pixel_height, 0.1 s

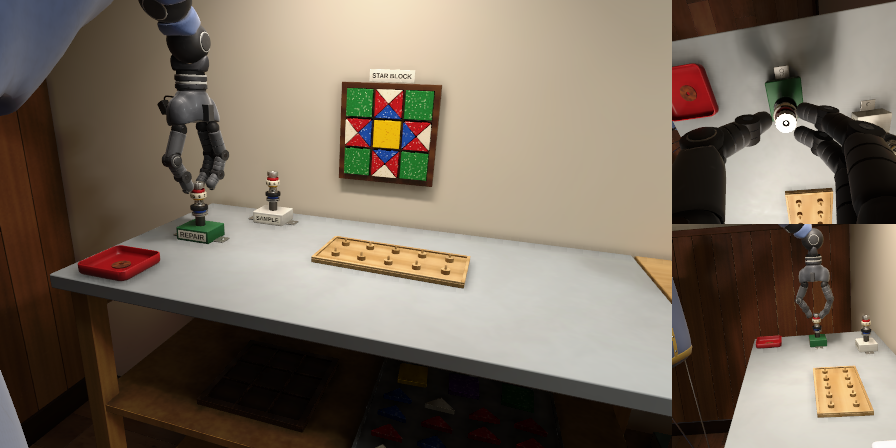R -278 207 901, 0 100 0, 50 1 87, 26, tips 0 -25 177, 15 23 178, -15 24 178. Camera 331, 1 31 95, 100 -3 0

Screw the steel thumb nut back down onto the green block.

R196180124500501500494t500505500i500496500m500496500
